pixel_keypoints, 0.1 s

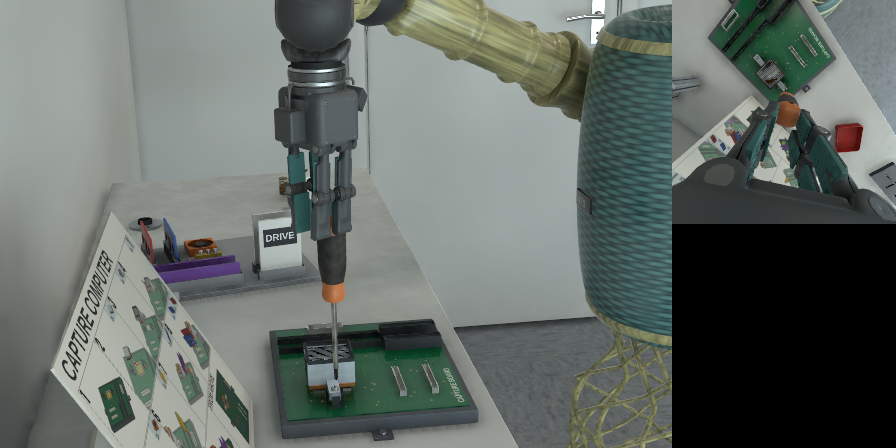R -17 -8 1195, 2 95 30, 61 22 -76, 24. Camera 626, -3 -95 -31

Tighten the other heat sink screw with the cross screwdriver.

R481332500479485493490490508
